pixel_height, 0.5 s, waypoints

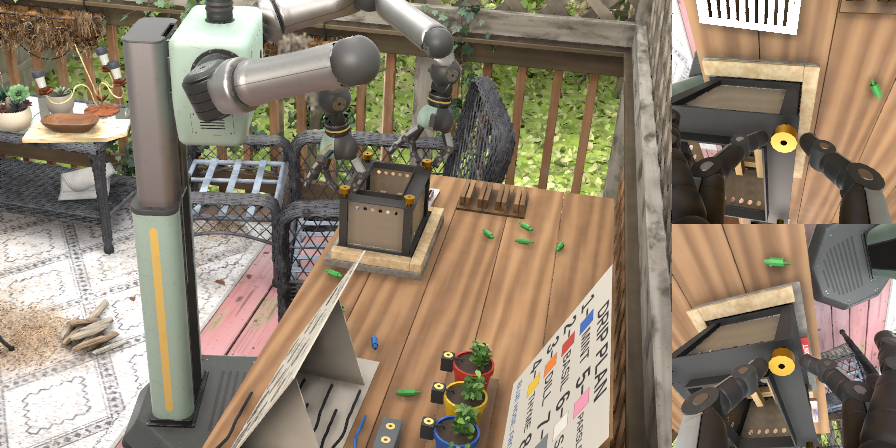R 34 911 1900, 12 99 9, -90 7 42, 30, tips 0 -25 144, 23 89 139, 0 23 147, -23 89 139. L 253 911 2066, -13 99 -9, 95 10 -31, 30, tips 0 25 145, 23 -97 133, 0 -23 146, -23 -96 135. Base. Camera 1113, 1 47 88, 100 -2 0

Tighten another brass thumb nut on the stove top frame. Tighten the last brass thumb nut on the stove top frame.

R343185202485377489501t500500501i500513491m500500500r500514490 L427159202516377512499t500500500i500495497m500500500r500494495 B500500500
